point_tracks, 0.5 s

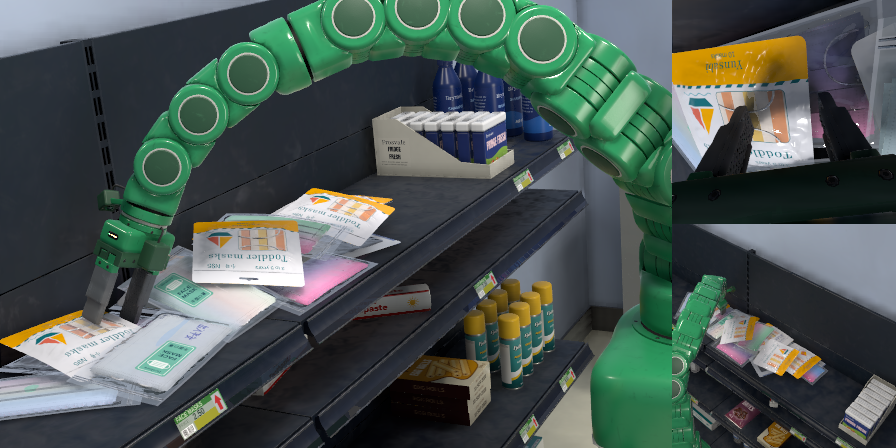R -300 119 1440, -34 93 13, 51 7 85, 62. Camera 521, -10 -96 -27
0: (140.2, 228.2, 1.425)
1: (89.8, 311.3, 1.405)
2: (132.2, 311.6, 1.475)

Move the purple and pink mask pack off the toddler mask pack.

0: (138.7, 233.7, 1.425)
1: (89.1, 316.8, 1.407)
2: (130.0, 316.8, 1.474)
